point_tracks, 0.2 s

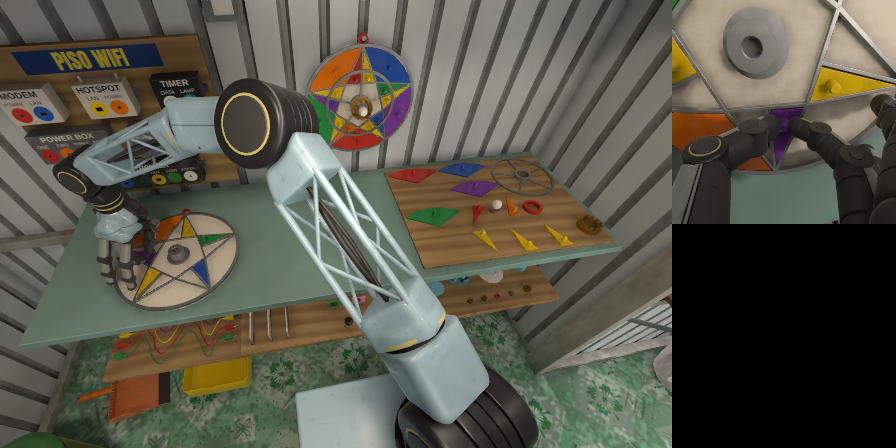R -520 77 853, -2 68 73, -25 71 -66, 6, tips 0 -16 175, 30 95 176, 0 13 177, -30 95 176. Base. Camera 723, 0 -66 -75
0: (122.5, 221.2, 0.765)
1: (146.7, 247.8, 0.861)
2: (140.5, 255.0, 0.844)
3: (0.000, -0.016, 0.175)
4: (0.030, 0.095, 0.176)
5: (0.000, 0.013, 0.177)
6: (-0.030, 0.095, 0.176)
base: (0.000, 0.000, 0.000)

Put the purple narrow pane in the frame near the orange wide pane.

0: (122.8, 221.5, 0.766)
1: (146.2, 248.8, 0.860)
2: (141.4, 254.5, 0.847)
3: (0.000, -0.013, 0.174)
5: (0.000, 0.007, 0.175)
